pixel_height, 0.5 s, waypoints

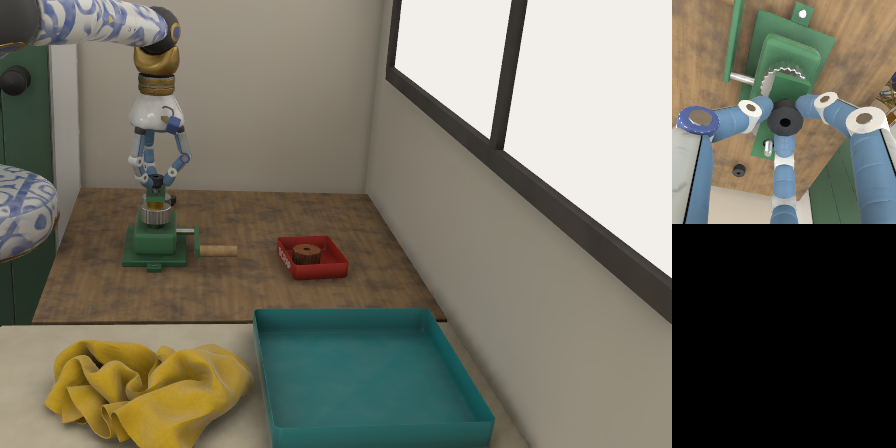R -275 442 1338, 0 100 0, -100 0 2, 22, tips 0 -18 146, 17 9 146, -16 10 146. Base. Camera 586, 3 35 94, 100 -8 0

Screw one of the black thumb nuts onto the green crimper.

R155181137500498500485t500513494i482490490m516493492 B500500500
